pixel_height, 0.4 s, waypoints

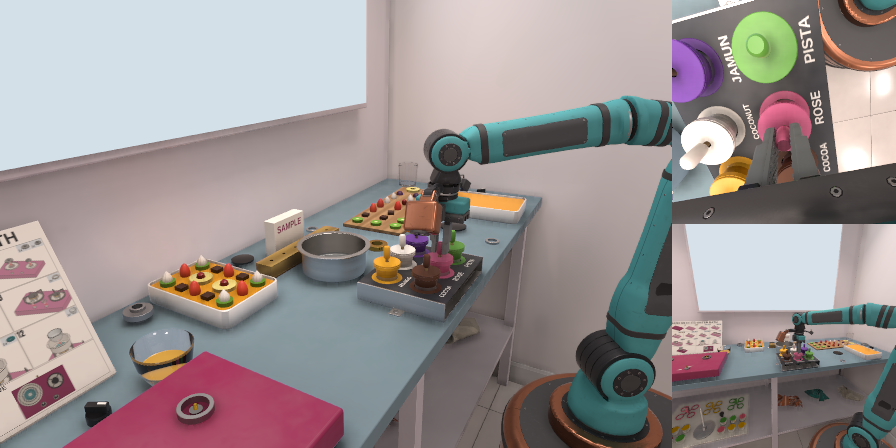R 230 418 1002, 0 100 0, 85 0 -53, 14. Base. Camera 524, -1 33 94, 100 2 0

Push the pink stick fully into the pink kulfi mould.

R439247106500500500518 B500500500
